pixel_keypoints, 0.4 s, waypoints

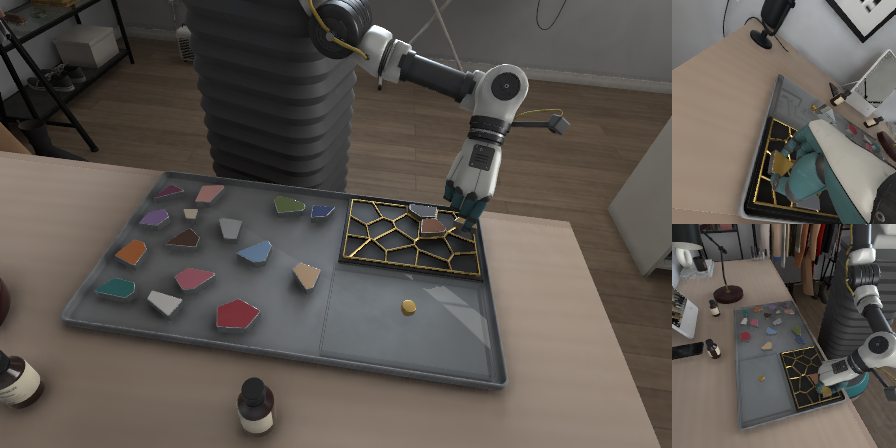R 237 -9 737, -6 72 69, -36 63 -68, 15, tips 15 26 124, 15 66 125, 6 45 63, -10 42 56, -22 42 51. Base. Camera 544, 5 -71 -70

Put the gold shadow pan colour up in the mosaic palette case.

R651419509630493501629503514t502512497i501489497m500500500r500500500l500500500 B500500500
